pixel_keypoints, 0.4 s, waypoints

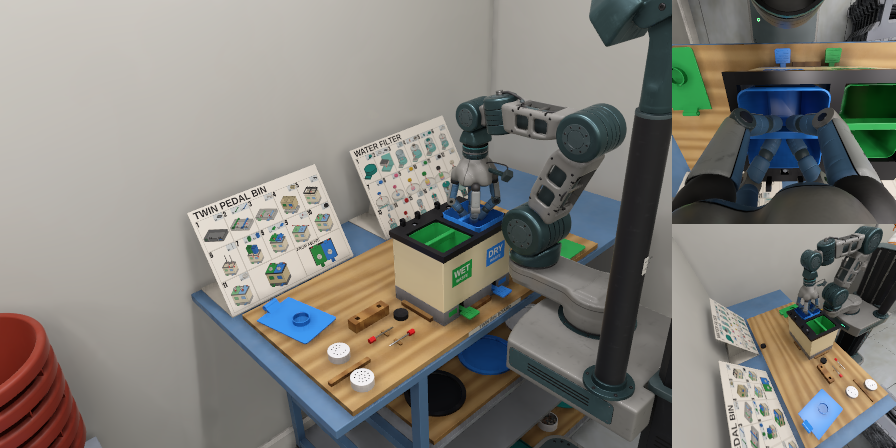R 344 -25 1448, 9 87 48, -99 1 16, 15, tips 0 -16 156, 17 0 156, 0 18 156, -19 0 156. Base. Camera 926, -10 -87 -48

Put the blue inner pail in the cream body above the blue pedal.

R636429505639493506631493504t500517490i477501486m502471481r527501483 B500500500
